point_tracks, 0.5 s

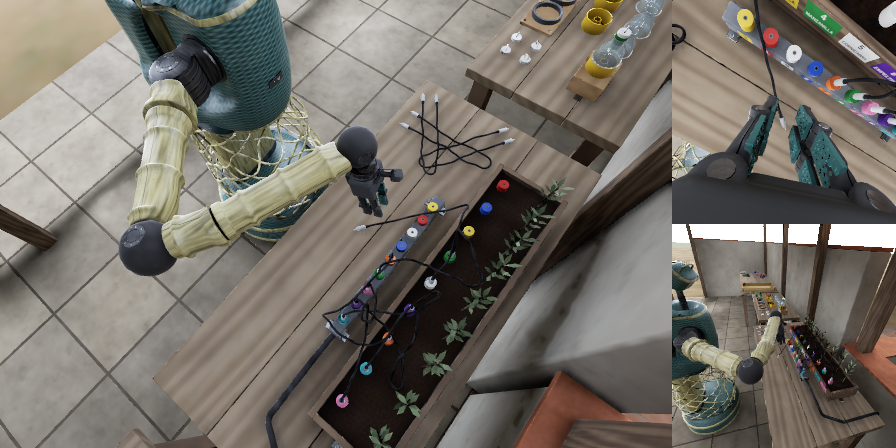R 101 -51 1057, 25 48 84, -41 84 -36, 26. Camera 1100, -5 -41 -91
0: (365.7, 176.4, 0.956)
1: (377.4, 196.0, 1.065)
2: (370.8, 210.7, 1.048)

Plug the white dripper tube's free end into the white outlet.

0: (358.9, 182.2, 0.952)
1: (358.3, 197.3, 1.071)
2: (360.0, 213.0, 1.053)
